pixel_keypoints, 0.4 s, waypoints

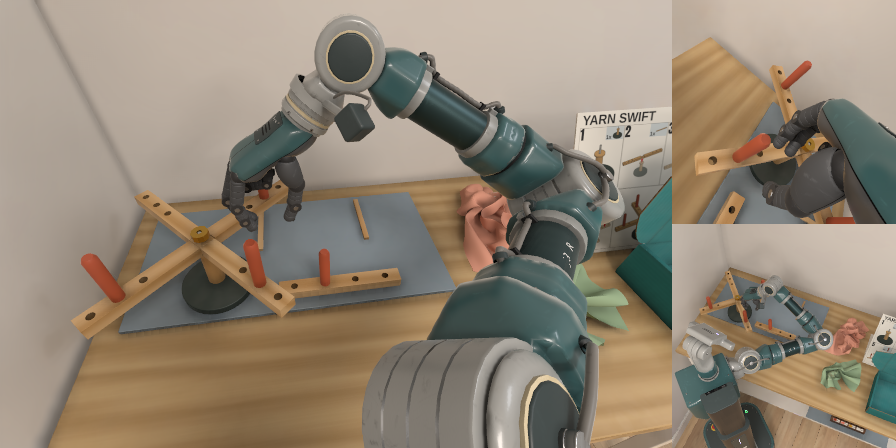R -89 -11 448, -2 72 69, -98 14 -17, 35, tips 15 22 125, 24 72 126, 6 72 126, -10 40 66, -21 39 60. Base. Head -58 43. Camera 555, 0 -73 -69

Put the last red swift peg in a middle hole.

R475392680495489642462493655t500501500i500500500m500500500r500500500l500501499 B500500500
